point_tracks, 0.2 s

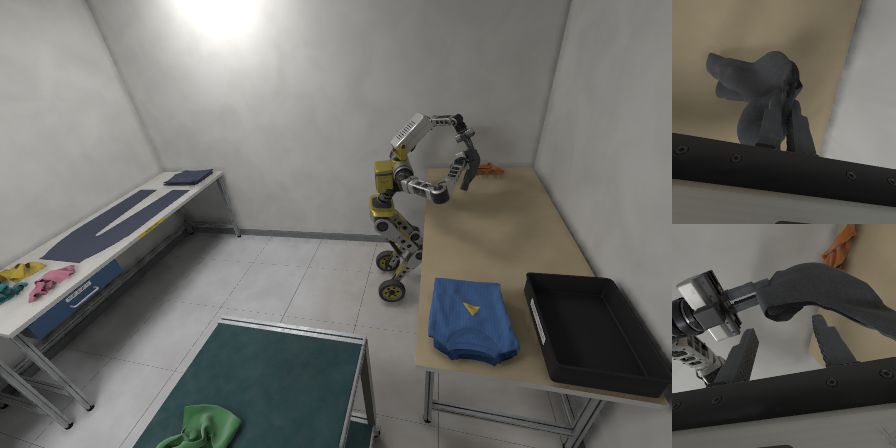R 812 -414 1962, 52 -37 77, 41 90 15, 60. L 886 -496 2051, 55 81 22, 67 -27 -69, 7. Base. Camera 1913, -13 -83 -54
0: (461.0, 160.9, 1.869)
1: (462.6, 150.8, 1.956)
2: (467.2, 162.7, 1.968)
10: (462.1, 131.1, 2.025)
11: (472.5, 146.2, 2.042)
12: (468.4, 148.1, 2.061)
base: (0.000, 0.000, 0.000)

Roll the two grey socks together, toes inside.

0: (462.1, 159.9, 1.887)
1: (463.9, 147.4, 1.962)
2: (468.6, 159.0, 1.982)
10: (462.1, 131.1, 2.026)
11: (472.4, 146.3, 2.042)
12: (468.5, 148.0, 2.060)
